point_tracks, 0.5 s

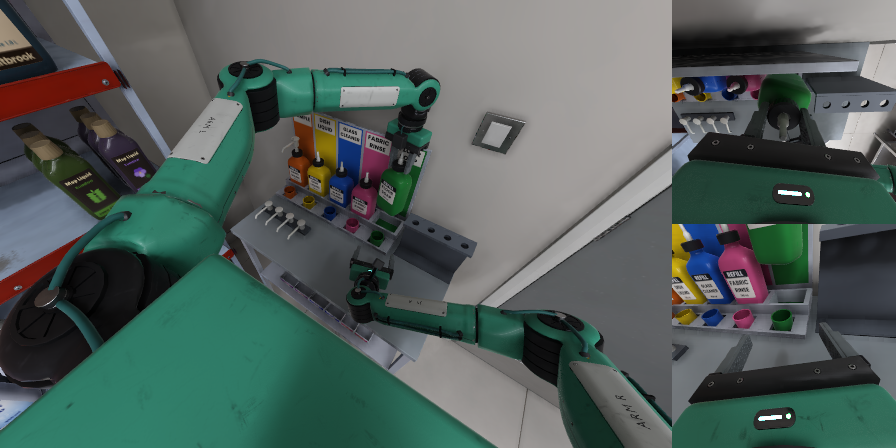R 127 100 766, 29 -51 81, 95 23 -20, 100. L 191 -175 696, 0 64 77, 67 57 -47, 44. Base. Camera 732, 0 -64 -76
0: (367.2, 279.0, 0.669)
1: (356.0, 248.7, 0.778)
2: (392.0, 258.2, 0.754)
10: (408.8, 125.8, 0.604)
11: (407.9, 169.3, 0.681)
12: (390.6, 159.6, 0.712)
base: (0.000, 0.000, 0.000)

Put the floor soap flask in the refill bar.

0: (367.1, 279.1, 0.669)
1: (356.0, 248.7, 0.778)
2: (392.0, 258.2, 0.754)
10: (403.1, 148.8, 0.658)
11: (403.5, 185.0, 0.741)
12: (386.3, 178.9, 0.760)
